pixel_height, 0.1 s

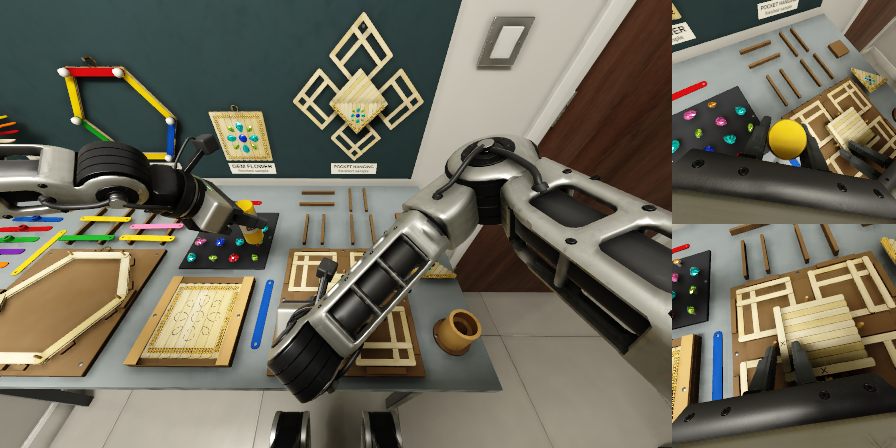R -31 427 197, 0 77 64, 100 0 -1, 22. L -163 309 319, 45 77 46, 72 0 -70, 36. Base. Head 0 46. Camera 470, 0 72 70, 100 0 0

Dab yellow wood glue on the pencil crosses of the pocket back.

R319302043500500500500 L253216161500500500495 B500500500 E500499
